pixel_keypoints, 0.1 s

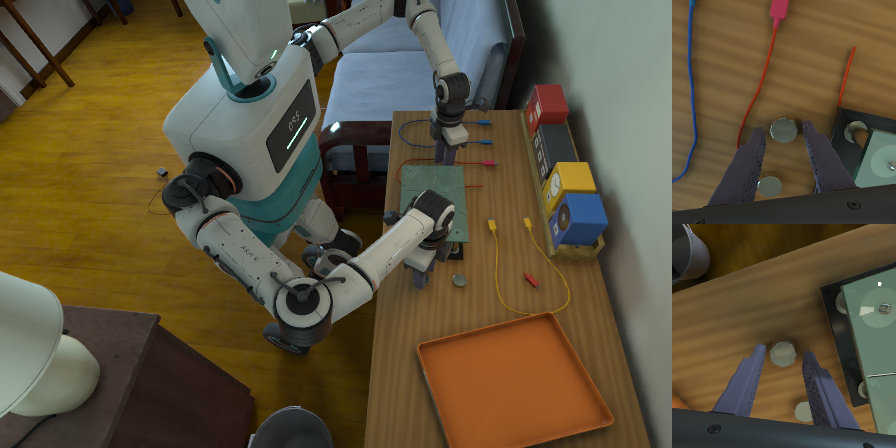R 211 123 904, 13 57 81, 56 -71 42, 44. L 310 -170 1096, 13 58 81, 24 77 -59, 44. Base. Camera 861, -12 -57 -81

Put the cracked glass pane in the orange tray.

R593533479578585487592556485 L612350473611411475602388476 B500500500
